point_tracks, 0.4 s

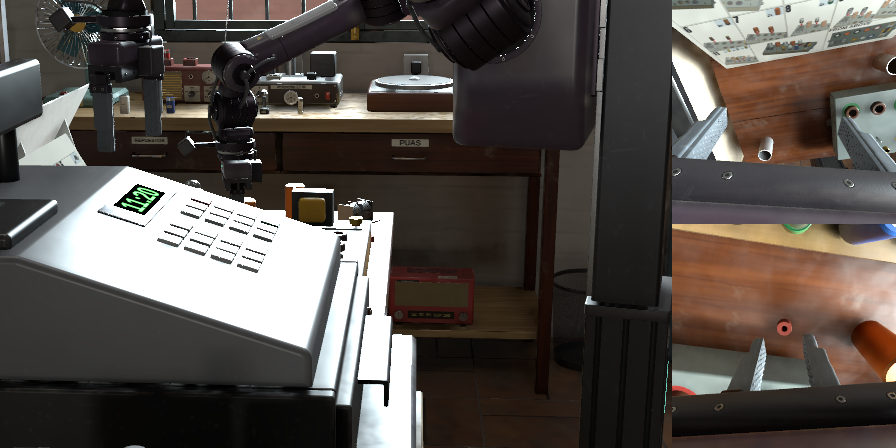R -176 0 1966, 1 97 25, -15 -24 96, 36. L -263 -115 1407, 0 97 25, 33 -24 91, 110. Base. Camera 561, 0 -97 -26
0: (234.7, 156.9, 1.936)
1: (238.0, 226.6, 1.939)
2: (235.9, 219.0, 1.993)
10: (125.0, 38.5, 1.377)
11: (154.1, 124.9, 1.467)
12: (103.4, 141.8, 1.348)
base: (0.000, 0.000, 0.000)

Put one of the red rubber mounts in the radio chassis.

0: (234.8, 159.9, 1.938)
1: (238.5, 229.6, 1.941)
2: (235.2, 221.9, 1.994)
10: (125.1, 38.4, 1.377)
11: (154.2, 124.7, 1.467)
12: (103.6, 141.6, 1.348)
